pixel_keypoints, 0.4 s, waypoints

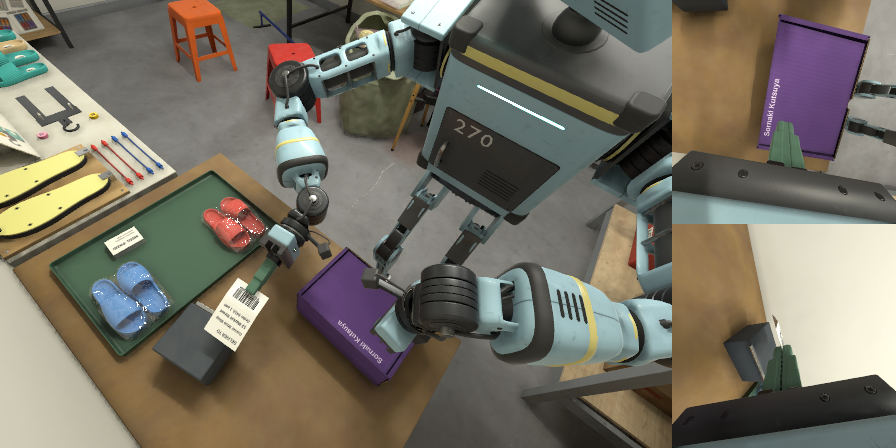R -161 126 597, -53 79 -32, 1 -38 -93, 0. L 85 187 562, -27 44 86, 68 -54 50, 0. Base. Camera 1498, 12 -57 -81

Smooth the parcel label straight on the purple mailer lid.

R509529520475598525474594517 L576630500549642502540656497 B500500500
